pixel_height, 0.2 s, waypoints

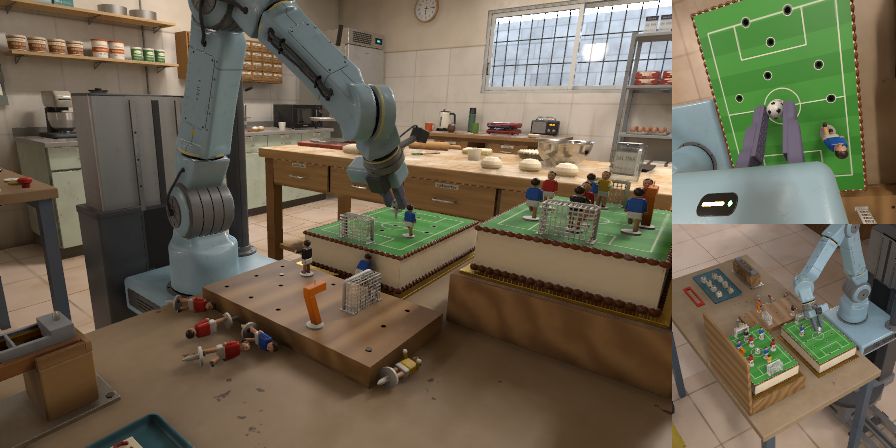R 119 171 780, 37 82 44, 76 0 -65, 18. Base. Camera 286, 0 27 96, 100 -1 0

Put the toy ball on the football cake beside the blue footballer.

R398202111500500500494
